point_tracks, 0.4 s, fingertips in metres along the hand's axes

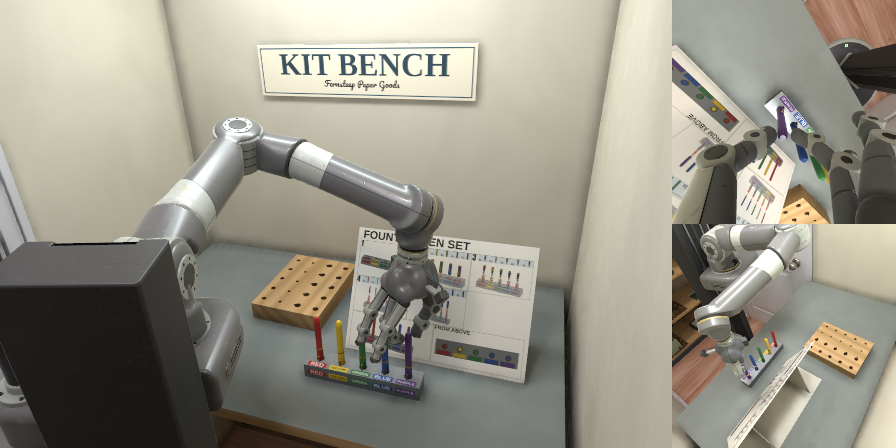R 151 225 1109, 1 90 43, -88 21 -42, 18, tips 0 -22 175, 30 97 175, 0 19 178, -30 96 175. Base. Camera 875, -6 -89 -45
0: (409.9, 281.6, 1.056)
1: (414.5, 327.9, 1.116)
2: (399.4, 333.3, 1.101)
3 thumb: (0.000, -0.022, 0.175)
4 index: (0.030, 0.097, 0.175)
5 middle: (0.000, 0.019, 0.178)
6 ring: (-0.030, 0.096, 0.175)
base: (0.000, 0.000, 0.000)

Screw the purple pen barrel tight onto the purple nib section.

0: (407.5, 279.0, 1.058)
1: (408.2, 322.9, 1.126)
2: (405.5, 335.3, 1.087)
3 thumb: (0.000, -0.024, 0.175)
4 index: (0.030, 0.123, 0.159)
5 middle: (0.000, 0.023, 0.178)
6 ring: (-0.030, 0.123, 0.159)
